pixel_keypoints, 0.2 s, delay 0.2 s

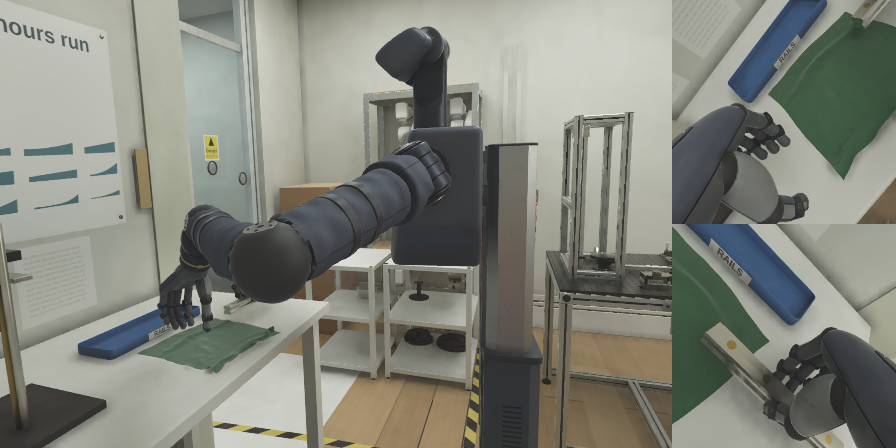R -244 201 1212, 4 99 14, -98 1 19, 16, tips 18 29 124, 23 62 126, 3 59 126, -13 56 122, -28 56 109. L -277 196 870, 11 99 8, 75 -3 -66, 53, tips 15 -13 124, 21 -81 125, 4 -81 125, -13 -81 122, -28 -83 109. Base. Camera 421, -4 -99 -14

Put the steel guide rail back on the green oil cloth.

R407552416414622418406621416t499539481i497477490m502488494r501495498l500500500 L353557499371648500351642500t500499501i500500500m500500499r500500500l500500500 B500500500
